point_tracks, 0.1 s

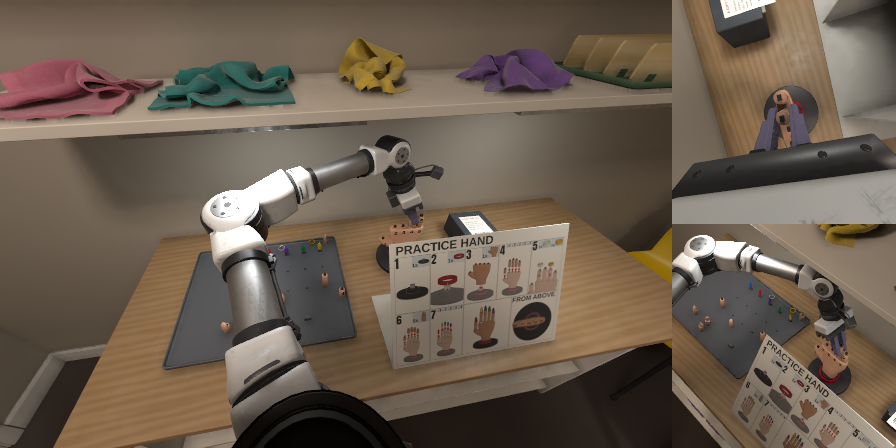R 219 -19 691, 42 64 64, 12 66 -74, 16. Base. Camera 629, 0 -74 -67
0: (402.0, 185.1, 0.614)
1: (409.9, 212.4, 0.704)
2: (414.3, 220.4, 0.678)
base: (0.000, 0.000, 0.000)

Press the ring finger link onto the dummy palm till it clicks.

0: (402.0, 185.3, 0.614)
1: (409.0, 211.1, 0.710)
2: (415.2, 222.3, 0.673)
